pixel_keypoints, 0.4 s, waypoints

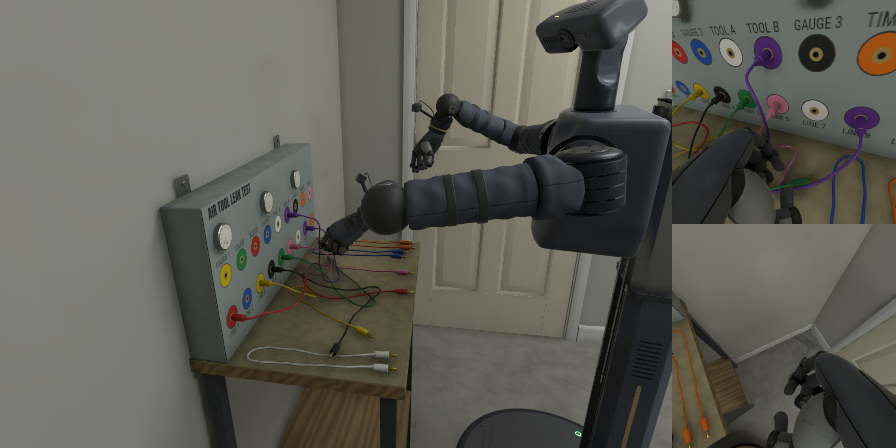R 275 -167 1323, -10 98 -17, -38 12 92, 11, tips 17 28 106, 17 66 108, 6 43 74, -10 40 66, -22 39 60. L 0 70 1136, -18 69 71, 88 -21 42, 11, tips 18 -28 106, 17 -66 108, 6 -43 74, -10 -40 66, -21 -39 60. Base. Camera 1369, -5 -94 -35

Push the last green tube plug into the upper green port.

R585370500585420503581423496t500500500i500500500m500500500l500500500 L507493501503537500495539503t500500500i503507502m500500501r500500500l500500500 B500500500
